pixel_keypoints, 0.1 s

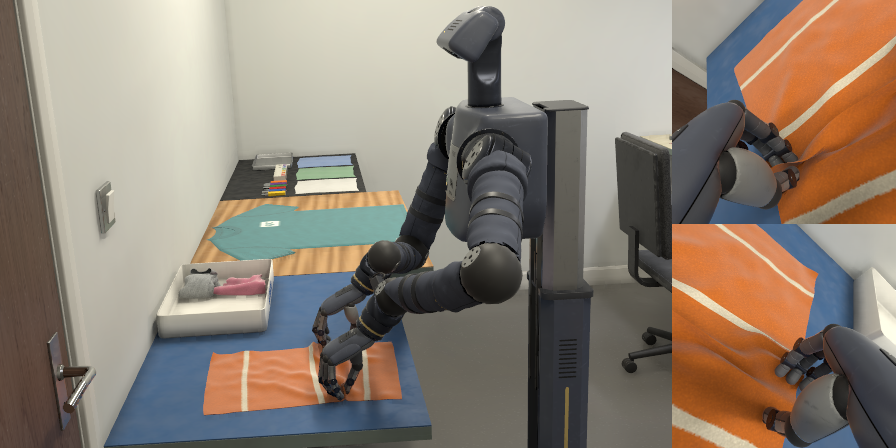R 4 266 1814, 2 96 26, -100 2 0, 33, tips 15 23 124, 21 71 126, 4 71 125, -13 70 121, -28 72 109. L 12 325 1607, 3 96 26, 100 -3 0, 0, tips 16 -40 123, 21 -55 125, 4 -56 125, -12 -51 122, -28 -53 110. Base. Camera 748, -6 -96 -26

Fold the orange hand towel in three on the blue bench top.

R497600500513675500486677500t500498500i500501500m500500500r500502500l500502500 L503662500510745500500747500t501487495i499507497m500504498r500500500l500500500 B500500500
